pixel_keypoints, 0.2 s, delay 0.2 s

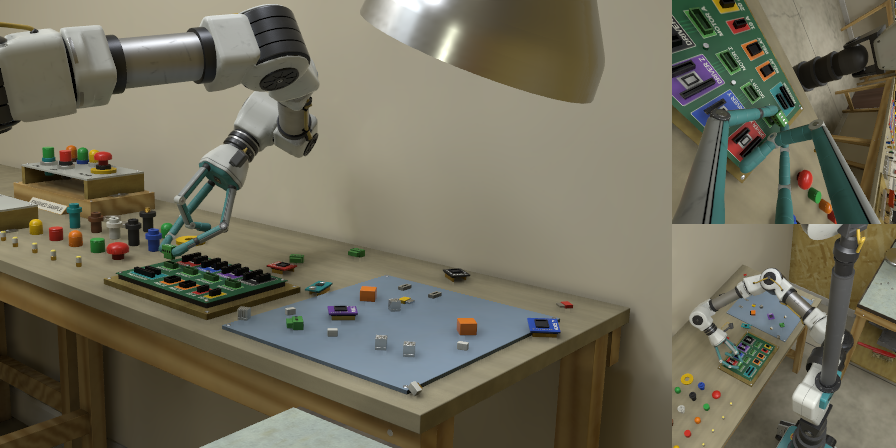R -280 35 1490, -52 78 -35, -85 -46 24, 41, tips 0 -17 199, -38 -22 123, -17 11 200. Base. Camera 418, 2 -98 -22

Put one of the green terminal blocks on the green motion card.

R375453501347544501324525499t500508498i500500500m508488496 B500500500
